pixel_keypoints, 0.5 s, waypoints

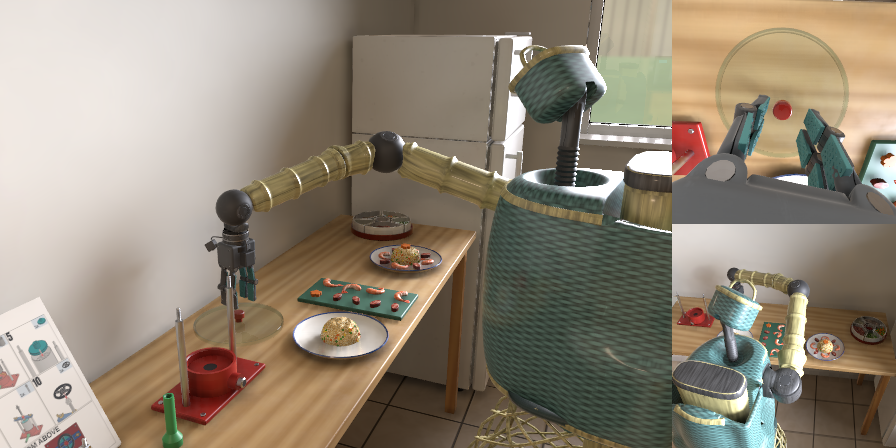R -243 180 1533, 0 95 31, 63 -24 74, 48. Base. Camera 717, 0 -95 -30

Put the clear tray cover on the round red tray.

R399561507 B500500500
